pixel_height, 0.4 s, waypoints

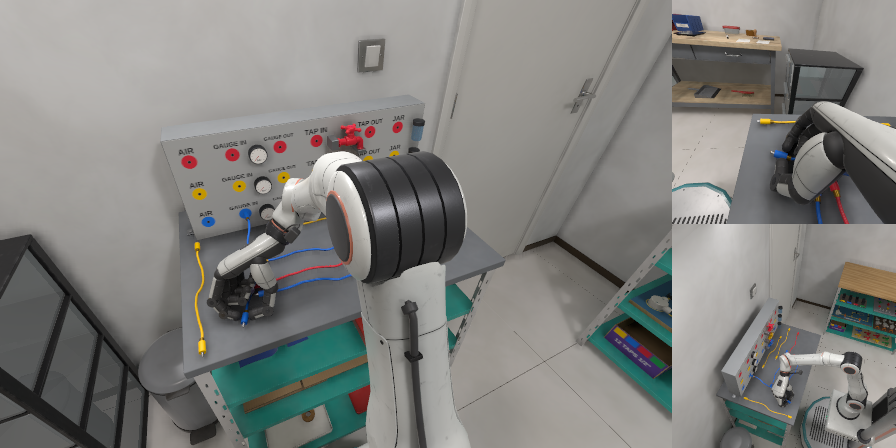R -197 588 405, 2 87 -49, -100 -1 -4, 5, tips 25 47 154, 26 85 156, 9 62 105, -14 57 94, -30 55 85. Base. Head -23 38. Camera 586, 0 62 78, 100 0 0

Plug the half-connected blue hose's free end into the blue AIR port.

R244320000500500500495t499504501i501493501m500500500r500500499l500500500 B500500500
